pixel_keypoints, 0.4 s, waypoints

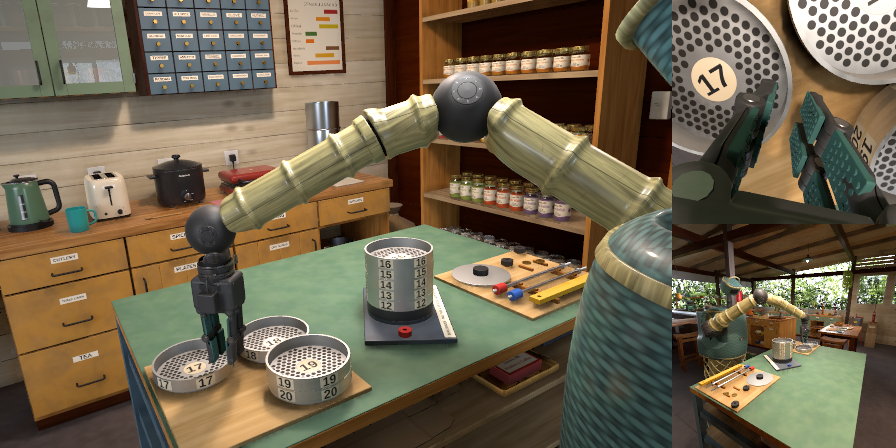R -205 232 926, 5 96 27, 97 1 -24, 24. Camera 529, -6 -96 -27

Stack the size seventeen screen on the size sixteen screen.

R384614509
